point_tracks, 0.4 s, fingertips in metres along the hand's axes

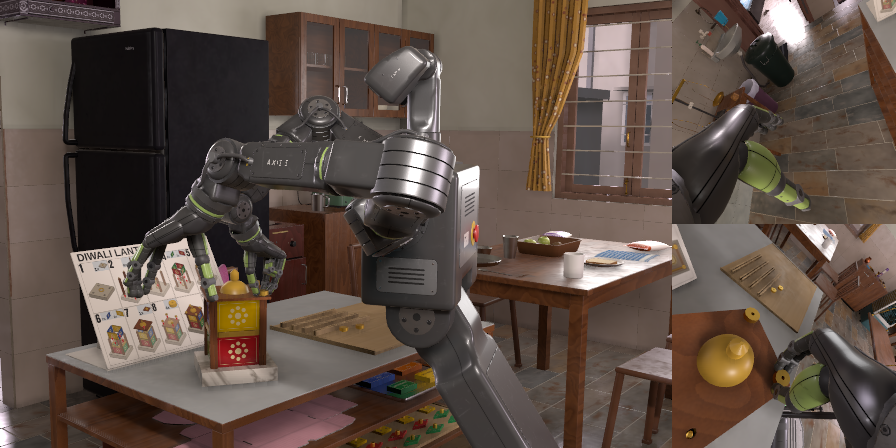R -169 147 1749, -1 99 13, 60 -10 79, 17, tips 15 32 124, 23 61 125, 7 66 126, -11 43 56, -22 42 51. L -242 102 1174, -1 99 13, 95 5 -31, 96, tips 15 12 123, 21 -106 124, 4 -106 125, -13 -107 122, -28 -104 102. Base. Camera 574, 1 -99 -12
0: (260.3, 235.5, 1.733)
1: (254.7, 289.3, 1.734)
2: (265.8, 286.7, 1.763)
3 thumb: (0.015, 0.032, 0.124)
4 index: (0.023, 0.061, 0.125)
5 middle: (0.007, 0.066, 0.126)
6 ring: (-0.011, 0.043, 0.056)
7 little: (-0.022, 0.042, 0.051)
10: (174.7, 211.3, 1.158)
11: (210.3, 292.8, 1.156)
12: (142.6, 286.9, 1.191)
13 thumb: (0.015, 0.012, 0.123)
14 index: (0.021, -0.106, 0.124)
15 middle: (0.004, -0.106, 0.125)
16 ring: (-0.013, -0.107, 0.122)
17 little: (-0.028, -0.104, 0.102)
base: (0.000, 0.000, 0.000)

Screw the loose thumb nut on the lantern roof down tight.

0: (260.3, 235.2, 1.732)
1: (251.7, 289.7, 1.725)
2: (268.6, 285.8, 1.770)
3 thumb: (0.015, 0.022, 0.124)
4 index: (0.023, 0.072, 0.125)
5 middle: (0.007, 0.072, 0.126)
6 ring: (-0.010, 0.041, 0.060)
7 little: (-0.022, 0.041, 0.055)
10: (174.7, 211.4, 1.158)
11: (210.3, 292.9, 1.155)
12: (142.6, 287.0, 1.191)
